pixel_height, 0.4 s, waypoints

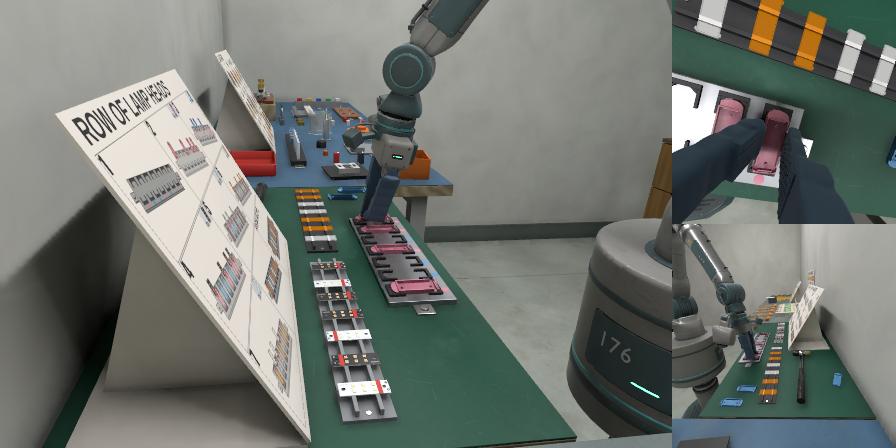R 69 283 823, -18 98 12, -13 -14 98, 19. Base. Camera 310, 1 35 94, 100 -2 0

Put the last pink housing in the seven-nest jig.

R371210025500500500498 B500500500
